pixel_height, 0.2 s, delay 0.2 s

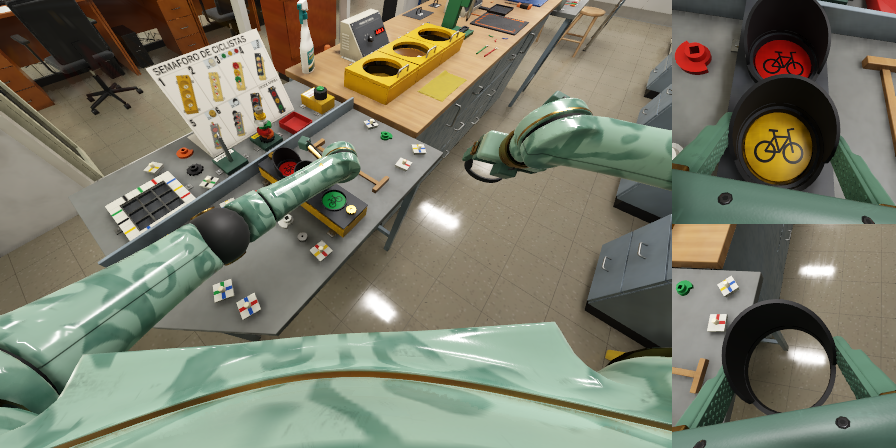R 352 359 395, 23 77 60, 93 1 -37, 87. L -81 508 486, -44 75 50, 76 1 66, 87. Base. Camera 590, 0 85 53, 100 0 0

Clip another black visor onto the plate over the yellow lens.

R488160231500500500490 L309182060500500500490 B500500500
